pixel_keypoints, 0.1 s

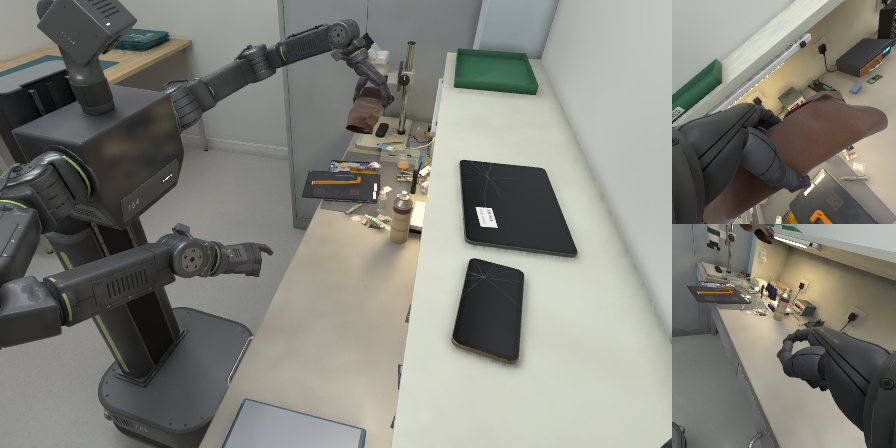R -187 91 881, -1 47 88, 91 -36 21, 0, tips 28 65 79, 24 92 102, 5 34 53, -8 32 49, -18 31 46. L 96 -330 1144, -7 87 49, -94 -23 26, 64, tips 15 2 104, 17 -79 105, 3 -72 105, -11 -72 102, -23 -85 88. Base. Camera 1525, 1 -78 -62

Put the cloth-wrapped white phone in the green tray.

R400509477407549480416544480t500500500i500500500m500500501r500500500l500500500 L539237483522305482545311486t498483501i500512501m500503500r500503500l500500500 B500500500
